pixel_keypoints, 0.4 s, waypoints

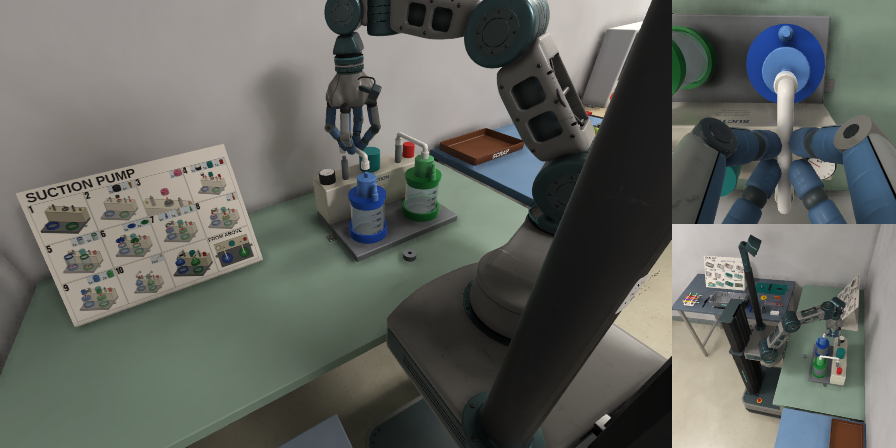R 42 -188 742, 9 80 59, -95 -12 29, 14, tips 0 -15 156, 18 0 156, 0 18 156, -16 0 156. Base. Camera 534, -9 -80 -59

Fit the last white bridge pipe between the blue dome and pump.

R515321521521398522514397516t500514492i475502485m498476486r520501488 B500500500
